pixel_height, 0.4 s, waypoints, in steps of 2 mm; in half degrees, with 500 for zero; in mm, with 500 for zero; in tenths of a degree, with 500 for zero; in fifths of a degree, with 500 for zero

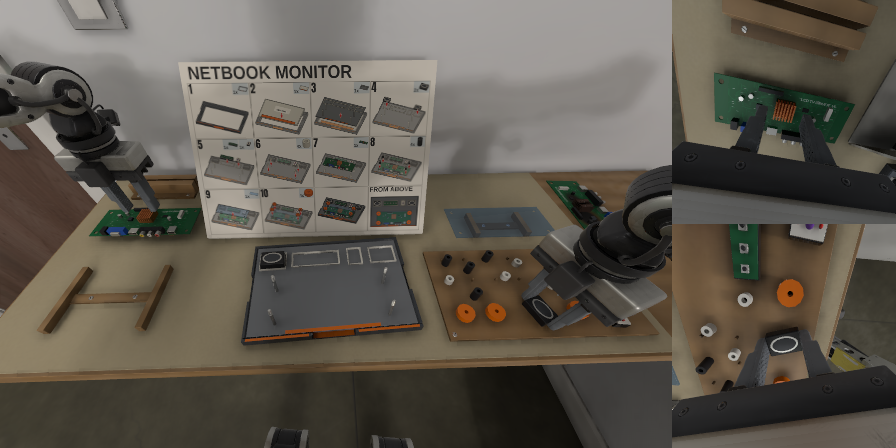R 313 378 181, 0 100 0, 33 0 -94, 39. L -377 347 375, 0 100 0, 100 0 3, 41. Base. Head 4 47. Camera 1253, 0 73 68, 100 0 0

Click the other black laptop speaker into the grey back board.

R541298446500493500490 B500500500
